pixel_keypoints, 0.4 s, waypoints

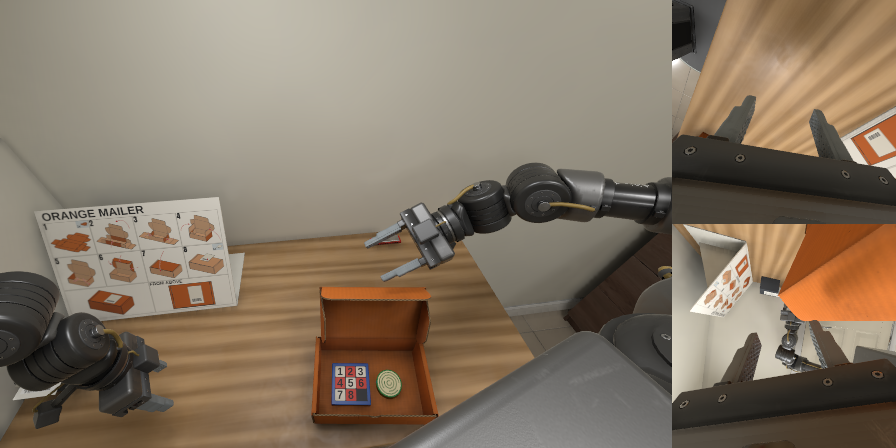R 82 67 525, -87 47 15, 39 84 -37, 60. L -326 300 519, 15 65 74, -53 -58 62, 67. Base. Head -24 44. Camera 695, 0 -72 -69

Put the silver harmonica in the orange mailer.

R600494528535512544555569537 L279712500322707500329772500 B500500500 E499500
